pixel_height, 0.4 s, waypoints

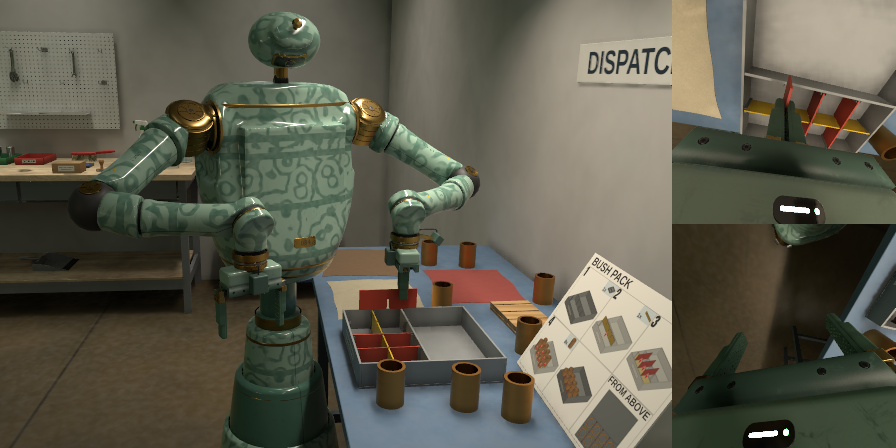R -158 479 1087, 0 100 0, 84 0 54, 110. L 167 511 1353, -1 100 0, 10 0 -99, 2. Base. Camera 634, 0 24 97, 100 -1 0

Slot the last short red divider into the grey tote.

R251324156 L392300107500500500498 B500500500
